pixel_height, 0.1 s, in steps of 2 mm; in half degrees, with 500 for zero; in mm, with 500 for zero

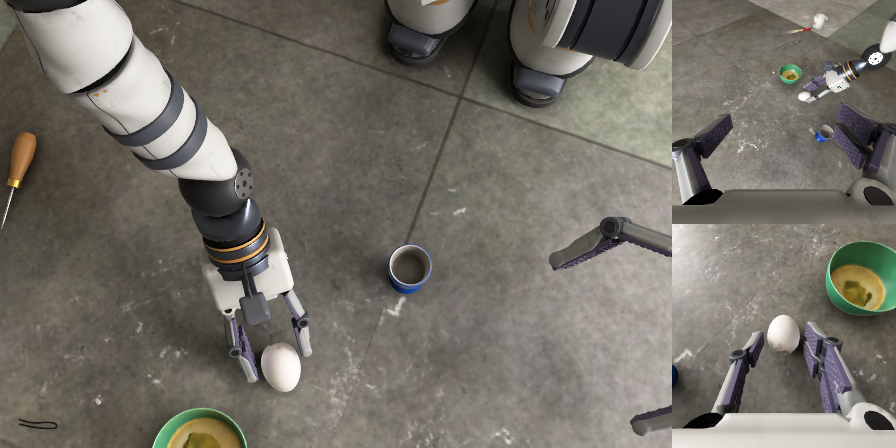R -79 814 101, 18 79 -58, -96 0 -29, 52. L 191 555 74, -76 60 -26, -36 -4 93, 120. Camera 857, -1 96 29, 100 1 0

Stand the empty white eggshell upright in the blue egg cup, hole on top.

R275352019500500500500
